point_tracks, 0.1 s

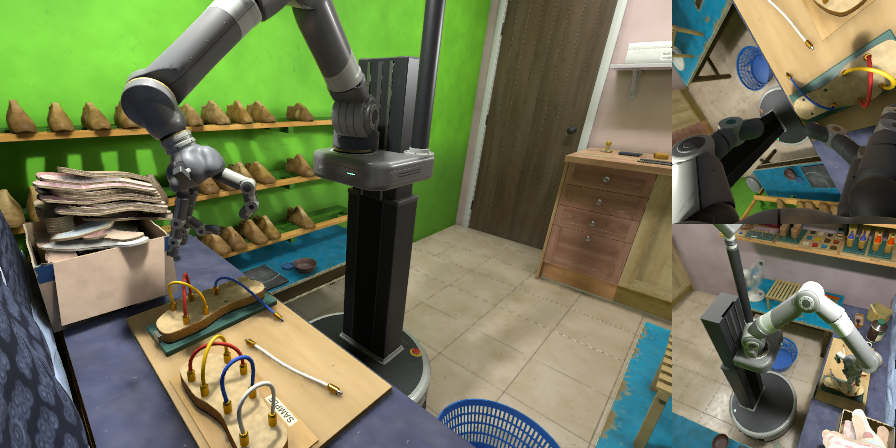R -222 1 735, 44 84 33, -90 44 7, 50, tips 0 -38 159, 30 124 157, 0 36 161, -30 125 157. Base. Camera 498, 3 -93 -36
0: (198.0, 173.3, 0.695)
1: (244.8, 216.1, 0.732)
2: (215.9, 230.6, 0.737)
3: (0.000, -0.038, 0.159)
4: (0.030, 0.124, 0.157)
5: (0.000, 0.036, 0.161)
6: (-0.030, 0.125, 0.157)
base: (0.000, 0.000, 0.000)

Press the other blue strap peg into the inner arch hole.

0: (207.8, 173.7, 0.698)
1: (250.6, 218.2, 0.744)
2: (219.9, 233.2, 0.727)
3: (0.000, -0.037, 0.160)
